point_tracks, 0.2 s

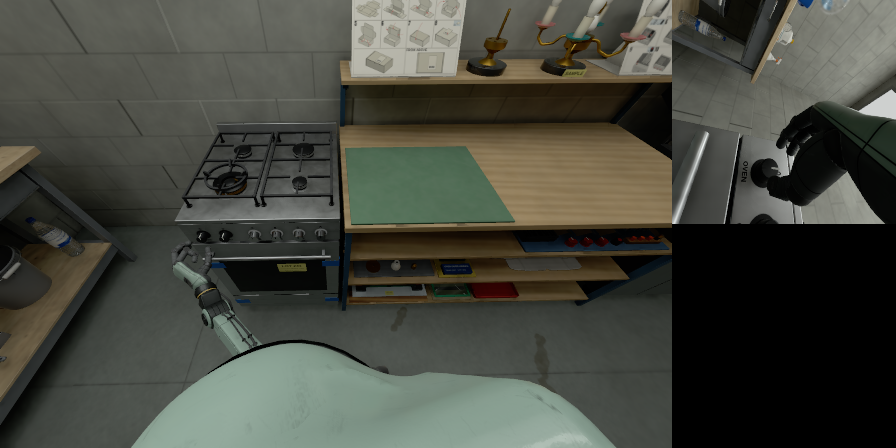R -505 91 874, -5 -76 65, -90 -24 -35, 44, tips 19 24 148, 31 87 149, 8 88 149, -13 48 75. Base. Head -29 50. Camera 1531, 0 -64 -77
0: (184.9, 277.7, 0.796)
1: (206.3, 249.7, 0.885)
2: (186.9, 246.1, 0.863)
3: (0.019, 0.024, 0.148)
4: (0.031, 0.087, 0.149)
5: (0.008, 0.088, 0.149)
6: (-0.013, 0.048, 0.075)
base: (0.000, 0.000, 0.000)
head: (-0.505, 0.874)

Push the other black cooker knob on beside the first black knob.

0: (178.6, 285.8, 0.763)
1: (201.2, 255.8, 0.852)
2: (181.4, 252.3, 0.830)
3: (0.019, 0.025, 0.148)
4: (0.031, 0.087, 0.150)
5: (0.009, 0.087, 0.149)
6: (-0.013, 0.048, 0.078)
